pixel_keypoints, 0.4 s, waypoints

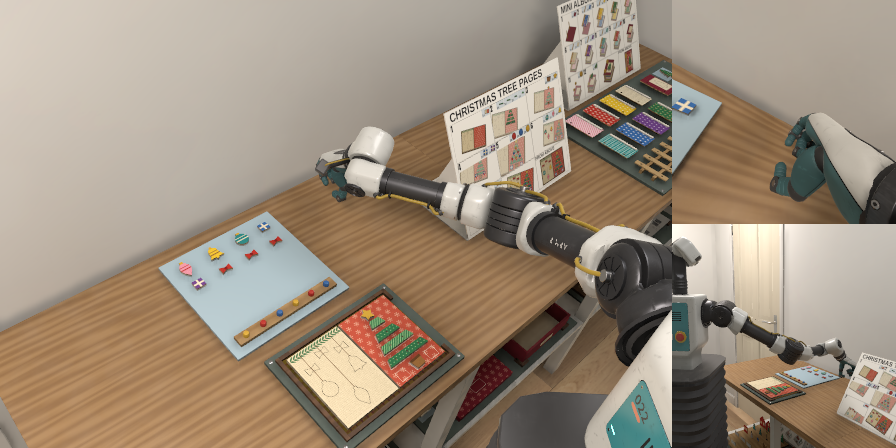R -12 -74 1415, -9 70 71, -51 -64 57, 15, tips 17 26 107, 17 68 108, 6 44 74, -10 40 66, -21 39 60. Base. Camera 1008, 9 -70 -71

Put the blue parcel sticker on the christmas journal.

R498389501498459499489442502i500500500m500500500r500500500l500500499 B497488597
